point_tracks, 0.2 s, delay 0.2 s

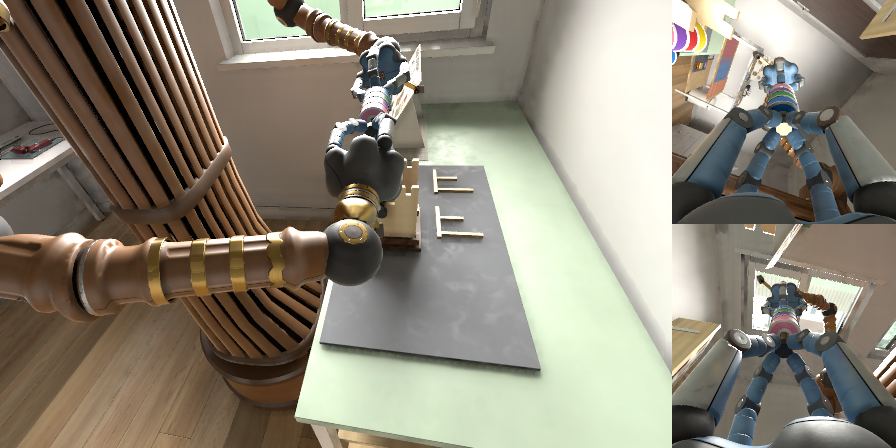R 64 -165 588, 17 -71 68, -88 -42 -23, 20, tips 0 -19 179, 19 0 179, -1 20 178, -20 -1 179. L 93 -291 709, -17 68 -71, 92 -16 -37, 16, tips 0 17 178, 17 0 178, 0 -18 178, -18 0 179. Base. Camera 602, -11 -74 -66
0: (362.8, 172.5, 0.507)
1: (379.0, 138.4, 0.593)
2: (360.7, 127.8, 0.584)
3: (0.000, -0.019, 0.179)
4: (0.019, 0.000, 0.179)
5: (-0.001, 0.020, 0.178)
6: (-0.020, -0.001, 0.179)
10: (380.8, 72.7, 0.794)
11: (384.9, 89.2, 0.702)
12: (369.4, 94.2, 0.715)
13: (0.000, 0.017, 0.178)
14: (0.017, 0.000, 0.178)
15: (0.000, -0.018, 0.178)
16: (-0.018, 0.000, 0.179)
base: (0.000, 0.000, 0.000)

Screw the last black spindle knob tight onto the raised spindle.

0: (362.1, 170.9, 0.512)
1: (375.5, 134.8, 0.596)
2: (364.2, 128.3, 0.590)
3: (0.000, -0.007, 0.172)
4: (-0.001, 0.000, 0.169)
5: (-0.002, 0.004, 0.169)
6: (-0.001, -0.003, 0.169)
10: (380.8, 72.7, 0.794)
11: (381.8, 90.1, 0.705)
12: (372.5, 93.1, 0.713)
13: (-0.001, 0.001, 0.169)
14: (-0.006, 0.002, 0.164)
15: (0.000, 0.001, 0.167)
16: (0.007, 0.001, 0.163)
